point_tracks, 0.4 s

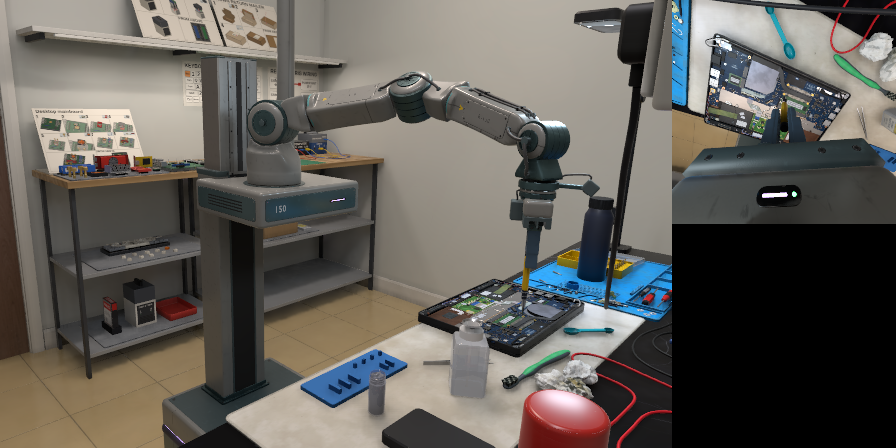R 368 69 968, -1 98 22, -29 20 -93, 10. Base. Camera 409, 2 -97 -23
0: (536.2, 196.6, 0.942)
1: (529.3, 257.3, 0.982)
2: (530.3, 261.6, 0.954)
base: (0.000, 0.000, 0.000)

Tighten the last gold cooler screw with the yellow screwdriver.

0: (534.5, 195.0, 0.945)
1: (524.9, 256.3, 0.980)
2: (532.5, 259.1, 0.962)
